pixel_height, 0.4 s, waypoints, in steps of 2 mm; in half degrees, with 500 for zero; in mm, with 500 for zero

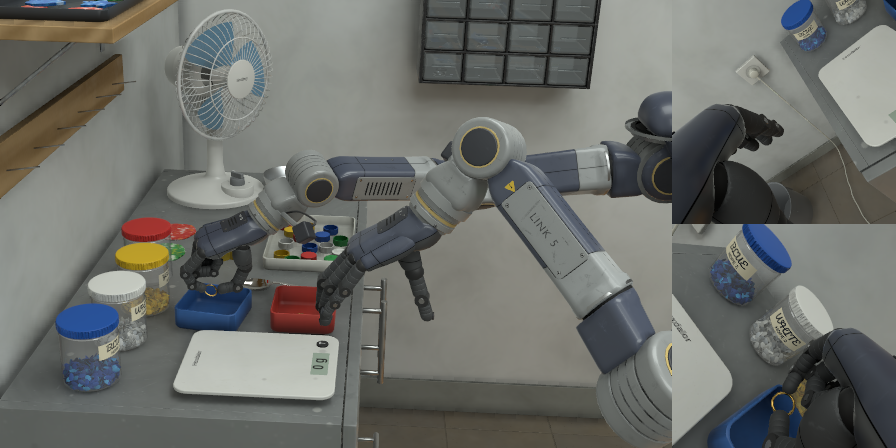R -178 618 1241, -25 96 8, -93 -22 -31, 8, tips 18 30 107, 18 62 108, 6 44 67, -10 42 60, -21 40 54. L 61 493 956, 0 100 0, 100 0 -5, 96, tips 15 12 123, 21 -106 124, 4 -106 125, -13 -107 122, -28 -104 102. Camera 1481, 1 37 93, 100 -2 0

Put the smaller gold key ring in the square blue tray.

R204288426520480509497t500501499i500497499m500500500r500500500l500500500 L376308494500500500500
